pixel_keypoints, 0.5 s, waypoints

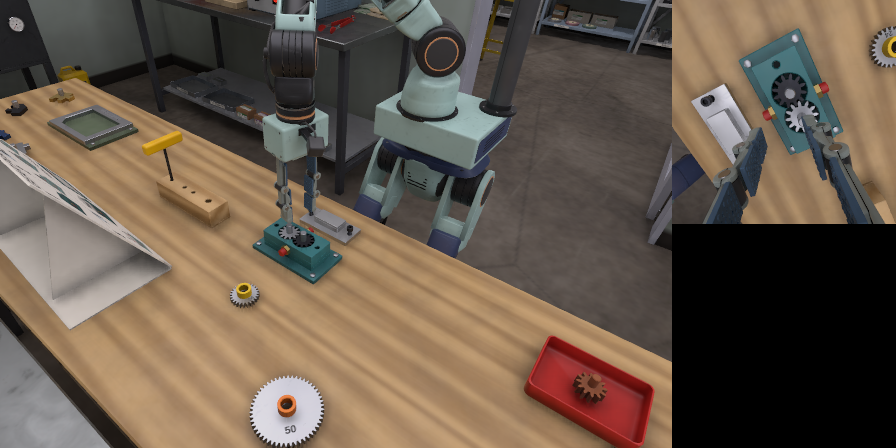R -71 -36 826, -3 78 63, -75 40 -53, 43. Base. Camera 596, 3 -78 -63

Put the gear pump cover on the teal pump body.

R493387579503453578481477568 B500500500
